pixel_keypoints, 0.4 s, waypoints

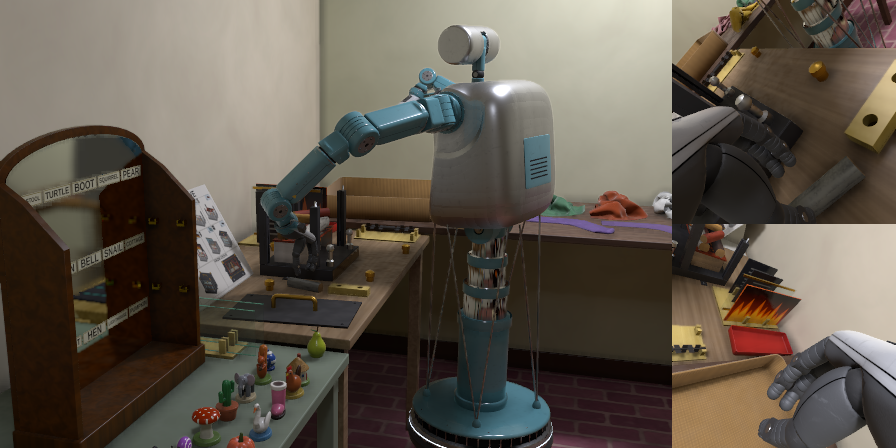R 259 -356 2922, 0 98 22, -93 8 -35, 18, tips 15 30 124, 24 63 125, 6 63 125. L -88 123 2123, 0 98 22, -54 18 -82, 41, tips 15 -19 125, 24 -75 126, 6 -75 126. Base. Camera 644, 0 -98 -22

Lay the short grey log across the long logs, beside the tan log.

R567313500570360499563360501t500500500i500500500m500500500 L467505501460573499475564502t500500500i500500500m501501500 B500500500
